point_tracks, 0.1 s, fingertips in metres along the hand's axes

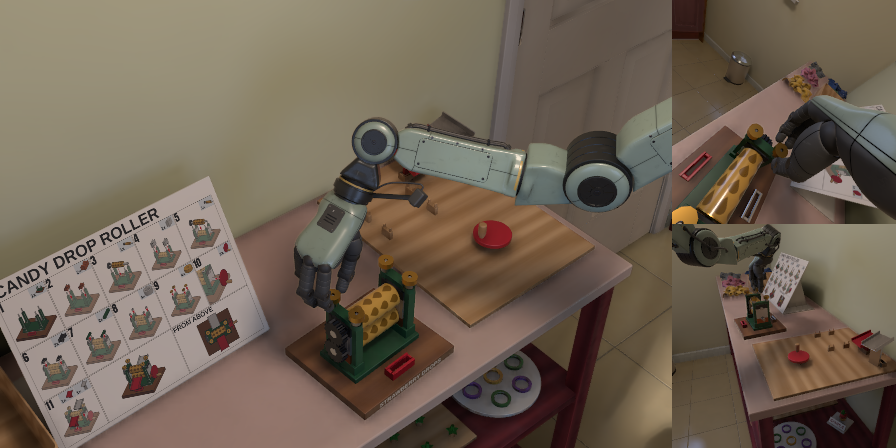R -5 111 1678, -1 75 66, -66 49 -57, 26, tips 19 33 149, 31 79 150, 8 79 150, -13 48 80. Base. Camera 1358, 0 -75 -66
0: (332.1, 236.5, 1.599)
1: (341.0, 283.7, 1.691)
2: (322.3, 298.8, 1.665)
3 thumb: (0.019, 0.033, 0.149)
4 index: (0.031, 0.079, 0.150)
5 middle: (0.008, 0.079, 0.150)
6 ring: (-0.013, 0.048, 0.080)
base: (0.000, 0.000, 0.000)

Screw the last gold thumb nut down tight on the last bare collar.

0: (331.4, 236.2, 1.600)
1: (338.5, 282.7, 1.693)
2: (324.8, 300.1, 1.663)
3 thumb: (0.019, 0.034, 0.149)
